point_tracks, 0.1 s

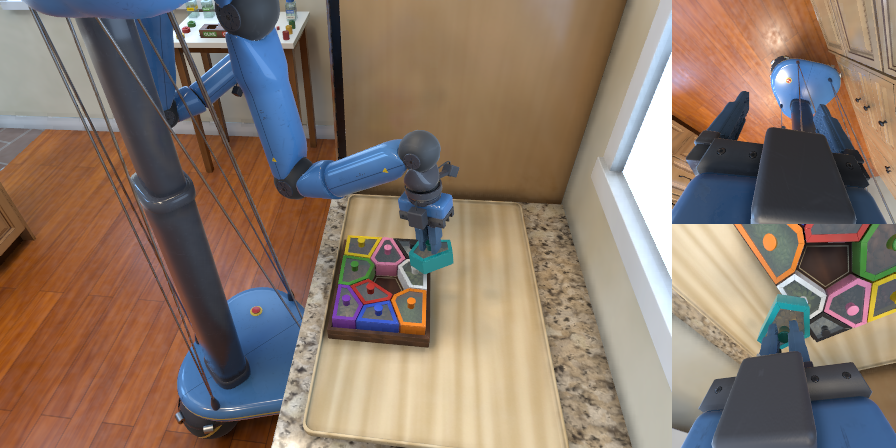R 194 42 1027, 20 77 60, -81 -21 55, 16. L -221 -333 1574, 5 74 67, 61 51 -61, 94. Base. Camera 882, -5 -74 -67
0: (423.6, 196.4, 0.955)
1: (437.2, 245.4, 1.017)
2: (421.1, 241.3, 1.037)
10: (259.4, 82.7, 1.493)
11: (275.0, 124.8, 1.539)
12: (256.0, 111.3, 1.608)
base: (0.000, 0.000, 0.000)

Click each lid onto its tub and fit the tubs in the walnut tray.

0: (403.6, 197.6, 0.958)
1: (413.7, 247.3, 1.020)
2: (407.8, 242.8, 1.035)
10: (259.5, 82.7, 1.493)
11: (275.1, 124.9, 1.539)
12: (256.2, 111.3, 1.608)
